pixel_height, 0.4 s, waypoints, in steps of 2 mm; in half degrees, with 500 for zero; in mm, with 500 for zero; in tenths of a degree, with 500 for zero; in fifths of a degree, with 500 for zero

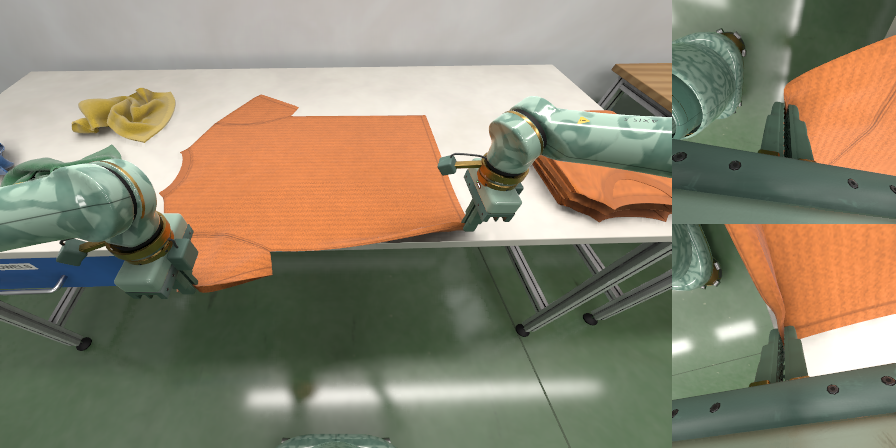R 266 442 347, -1 100 -1, 0 1 100, 4. L -245 429 208, 1 100 1, 1 -1 100, 3. Base. Head 0 52. Camera 1283, 0 79 62, 100 0 0

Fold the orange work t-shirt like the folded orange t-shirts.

R468222420500500500496 L187284427500500500497 B456500500 E499500
